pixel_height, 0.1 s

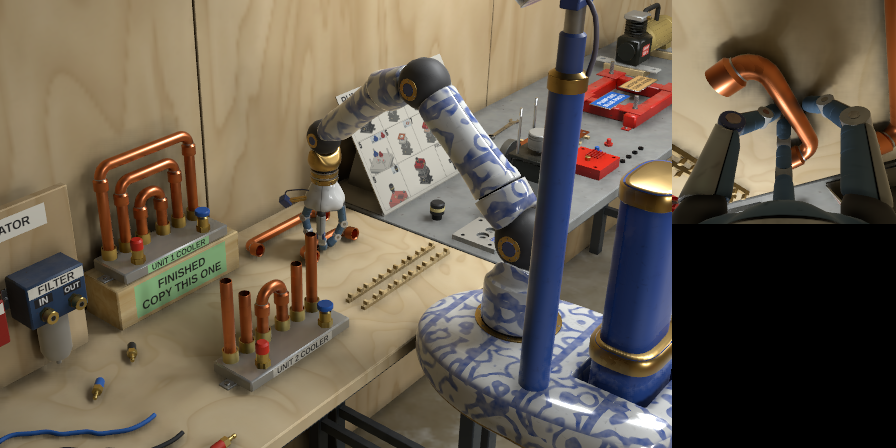R -28 1037 1887, -1 100 0, 16 0 99, 23, tips 0 -13 146, 28 16 146, -11 6 147. Base. Camera 1053, 0 47 88, 100 0 0

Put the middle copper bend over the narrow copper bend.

R323240016500500500494t500504500i500500500m505498500 B500500500
